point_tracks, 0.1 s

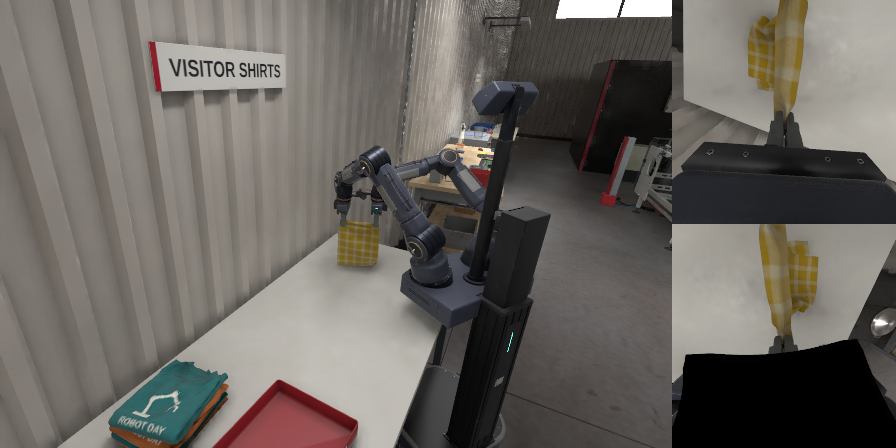R 183 0 1656, -2 88 48, 19 -47 86, 3. L 34 -2 1684, -2 88 47, -18 46 -87, 3. Base. Camera 889, 4 -92 -39
0: (376.9, 199.2, 1.599)
1: (374.8, 224.2, 1.646)
2: (375.2, 221.8, 1.667)
10: (343.1, 199.1, 1.627)
11: (342.0, 223.8, 1.674)
12: (342.8, 221.5, 1.694)
base: (0.000, 0.000, 0.000)

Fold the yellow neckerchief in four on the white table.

0: (376.4, 203.3, 1.590)
1: (374.1, 228.4, 1.636)
2: (374.7, 225.7, 1.659)
10: (342.4, 203.2, 1.618)
11: (341.3, 227.9, 1.665)
12: (342.1, 225.5, 1.685)
